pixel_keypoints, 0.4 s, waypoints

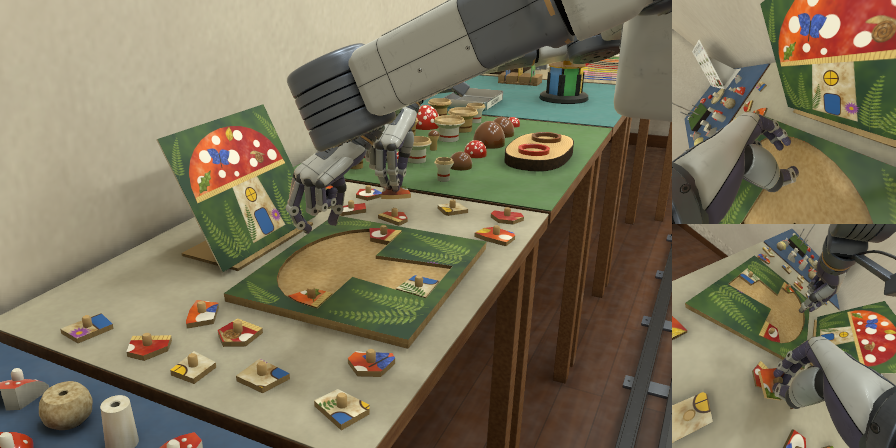R 109 -78 1274, 3 92 38, -58 33 -75, 4, tips 15 35 124, 23 55 126, 6 52 126, -10 41 61, -22 40 56. L -28 -6 1097, 1 92 38, 89 -18 41, 33, tips 15 -23 125, 23 -71 125, 6 -71 126, -10 -41 65, -22 -39 59. Base. Camera 483, -2 -92 -38

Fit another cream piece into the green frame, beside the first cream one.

R524365408529466408520469415t500505498i500498500m500499499r500500501l500500500 L409408439433518437394524447t500500500i500500501m500499500r500501500l500499499 B500500500
